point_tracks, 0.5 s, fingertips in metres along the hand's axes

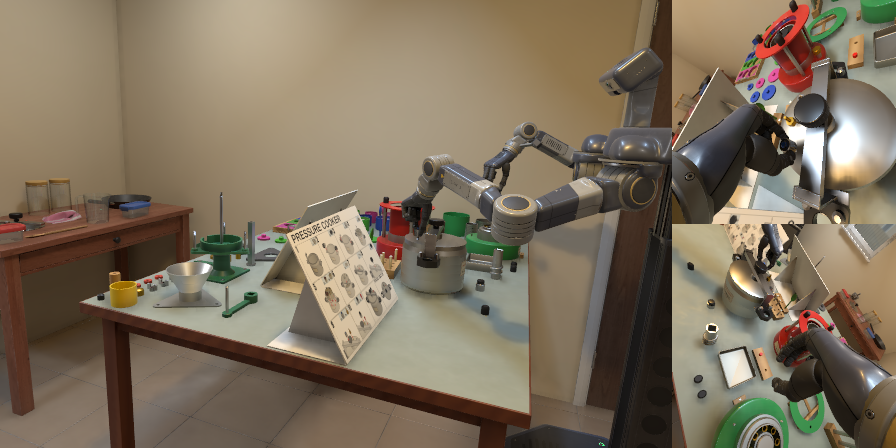R 591 -134 1705, -5 98 21, -95 2 -32, 25, tips 15 27 124, 23 67 126, 6 67 125, -10 40 66, -21 39 59. L 254 20 1419, -6 97 22, 27 22 -94, 8, tips 16 -31 124, 16 -63 125, 7 -45 63, -10 -43 56, -22 -42 51. Base. Camera 493, 4 -98 -21
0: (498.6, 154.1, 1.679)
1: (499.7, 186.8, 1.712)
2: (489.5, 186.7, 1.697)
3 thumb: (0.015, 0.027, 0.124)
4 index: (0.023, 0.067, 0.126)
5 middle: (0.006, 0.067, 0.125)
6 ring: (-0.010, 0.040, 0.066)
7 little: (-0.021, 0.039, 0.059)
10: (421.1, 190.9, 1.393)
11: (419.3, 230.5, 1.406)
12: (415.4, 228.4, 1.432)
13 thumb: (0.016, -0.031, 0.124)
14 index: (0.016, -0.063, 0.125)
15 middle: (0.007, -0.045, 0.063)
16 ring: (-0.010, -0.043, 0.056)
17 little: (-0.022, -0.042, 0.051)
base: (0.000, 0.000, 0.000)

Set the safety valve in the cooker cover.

0: (498.6, 154.1, 1.679)
1: (499.7, 186.7, 1.712)
2: (489.4, 186.7, 1.697)
6 ring: (-0.010, 0.041, 0.066)
7 little: (-0.022, 0.039, 0.060)
10: (421.2, 193.5, 1.393)
11: (418.6, 232.7, 1.410)
12: (415.8, 231.1, 1.429)
13 thumb: (0.018, -0.047, 0.119)
14 index: (0.018, -0.048, 0.120)
15 middle: (0.007, -0.046, 0.063)
16 ring: (-0.010, -0.043, 0.055)
